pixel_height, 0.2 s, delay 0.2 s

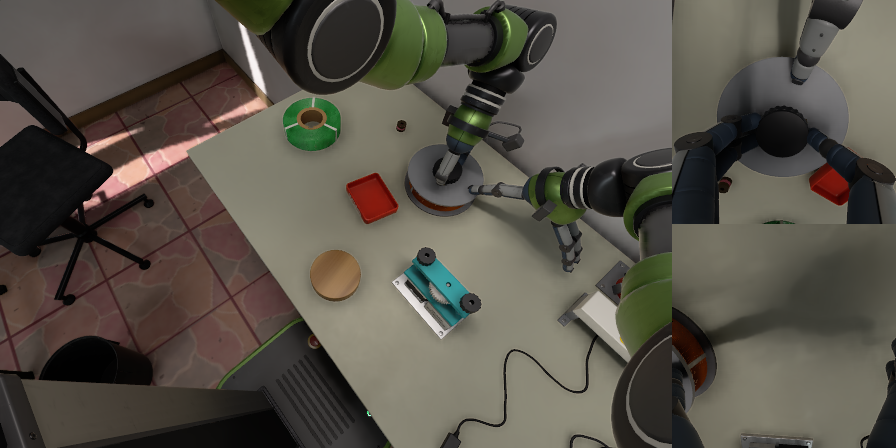R 333 555 275, -2 100 3, 71 3 -70, 126, tips 0 -104 126, 12 102 129, -12 101 129. L 215 524 389, 1 100 1, -55 1 -83, 45, tips 0 30 144, 12 -31 146, -12 -32 146. Base. Camera 588, 0 89 46, 100 1 0

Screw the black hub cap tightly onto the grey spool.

R515229028497500498500t500504502i500500500m500500500 L447167061501598501485t500468488i500529491m500529491 B500500500
